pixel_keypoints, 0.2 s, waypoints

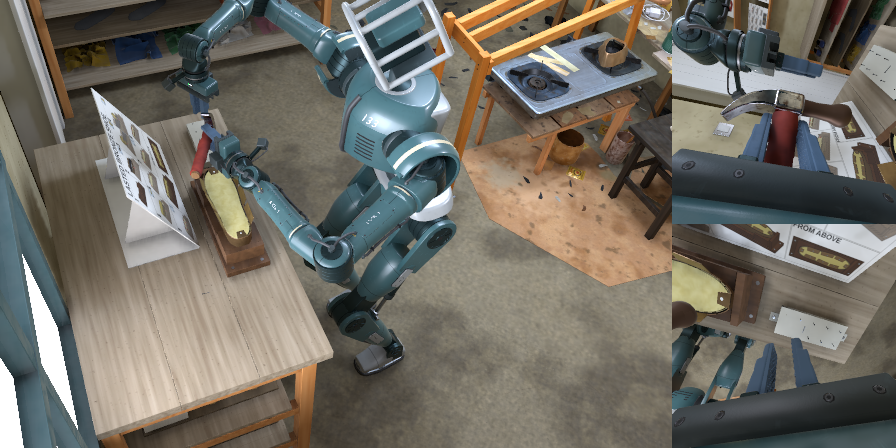R -373 -310 1875, -6 64 77, -80 -49 34, 20. L -330 -230 1749, -64 -60 48, -4 65 76, 31. Base. Camera 1476, 7 -64 -77

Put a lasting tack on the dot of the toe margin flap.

R362312554370364551360355551 L398403500373369494372360507 B500500500
